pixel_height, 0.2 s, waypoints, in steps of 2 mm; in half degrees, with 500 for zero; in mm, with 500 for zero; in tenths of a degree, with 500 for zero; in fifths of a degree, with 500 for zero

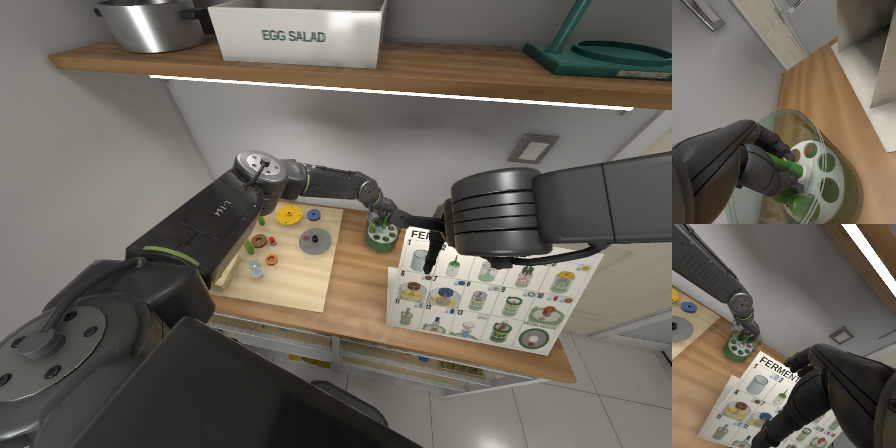R 169 322 227, 0 100 0, 41 0 91, 81, tips 13 -10 103, 18 89 104, 3 90 105, -11 90 102, -24 88 86. L 163 576 497, -1 100 1, -94 -1 -33, 8, tips 12 -29 104, 20 -51 106, 5 -50 104, -9 -35 47, -18 -35 42. Base. Head 24 49. Camera 1539, 0 76 65, 100 0 0

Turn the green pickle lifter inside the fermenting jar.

R432244608500500500500 L383222482499465499492t503483494i498511496m500506497r500500500l501501501 B500500500 E502500
